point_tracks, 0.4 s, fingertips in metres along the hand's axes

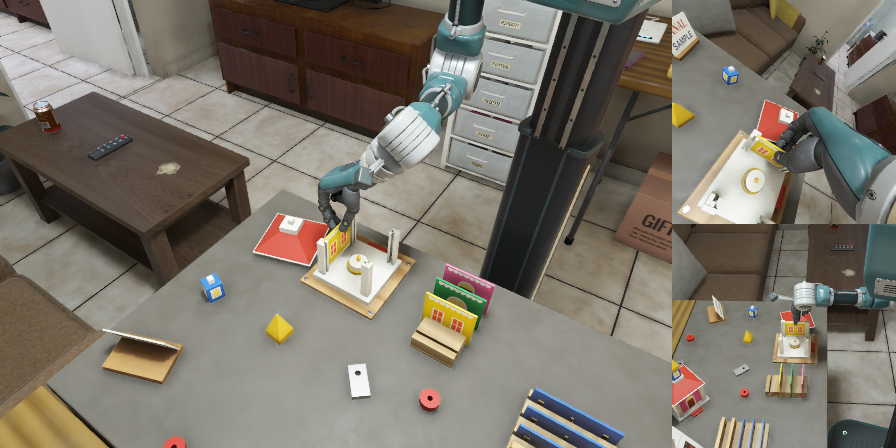R 4 -1 856, -4 80 60, -85 -34 40, 4, tips 14 37 125, 20 57 125, 4 56 124, -10 40 67, -21 39 60. Base. Camera 1425, -1 -74 -68
0: (340.2, 164.7, 0.783)
1: (343.1, 224.9, 0.851)
2: (331.6, 220.3, 0.860)
3 thumb: (0.014, 0.037, 0.125)
4 index: (0.020, 0.057, 0.125)
5 middle: (0.004, 0.056, 0.124)
6 ring: (-0.010, 0.040, 0.067)
7 little: (-0.021, 0.039, 0.060)
base: (0.000, 0.000, 0.000)

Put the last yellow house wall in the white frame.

0: (355.4, 159.1, 0.745)
1: (362.1, 222.1, 0.814)
2: (342.3, 217.7, 0.823)
3 thumb: (0.015, 0.032, 0.125)
4 index: (0.022, 0.062, 0.125)
5 middle: (0.006, 0.062, 0.125)
7 little: (-0.021, 0.039, 0.059)
